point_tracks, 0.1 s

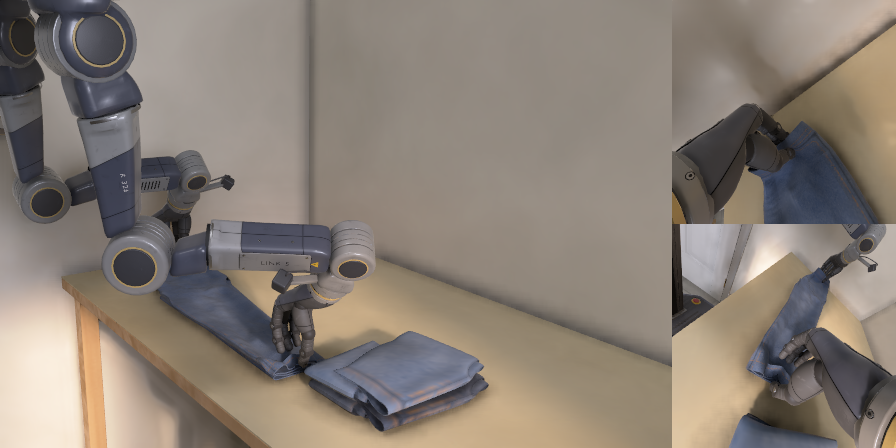R -69 207 1222, -6 95 30, -60 -27 75, 40, tips 15 19 124, 21 74 125, 4 74 125, -13 75 122, -28 77 109. L -362 66 1720, -2 97 24, 61 20 -77, 1, tips 16 -34 125, 22 -51 126, 5 -50 127, -13 -47 122, -27 -49 109. Base. Camera 533, 1 -97 -24
0: (295.3, 281.5, 1.187)
1: (302.8, 357.9, 1.200)
2: (282.0, 343.1, 1.245)
3: (0.015, 0.019, 0.124)
4: (0.021, 0.074, 0.125)
5: (0.004, 0.074, 0.125)
6: (-0.013, 0.075, 0.122)
7: (-0.028, 0.077, 0.109)
10: (174.5, 200.5, 1.692)
11: (178.2, 253.0, 1.712)
12: (174.2, 250.9, 1.728)
13: (0.016, -0.034, 0.125)
14: (0.022, -0.051, 0.126)
15: (0.005, -0.050, 0.127)
16: (-0.013, -0.047, 0.122)
17: (-0.027, -0.049, 0.109)
base: (0.000, 0.000, 0.000)

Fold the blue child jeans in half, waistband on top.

0: (295.6, 286.8, 1.188)
1: (303.2, 363.0, 1.201)
2: (282.2, 348.0, 1.247)
4: (0.021, 0.075, 0.125)
5: (0.004, 0.075, 0.125)
6: (-0.013, 0.076, 0.122)
10: (174.5, 200.4, 1.692)
11: (178.2, 252.9, 1.713)
12: (174.3, 250.9, 1.728)
13: (0.019, -0.070, 0.107)
14: (0.019, -0.029, 0.115)
15: (0.005, -0.037, 0.119)
16: (-0.013, -0.047, 0.121)
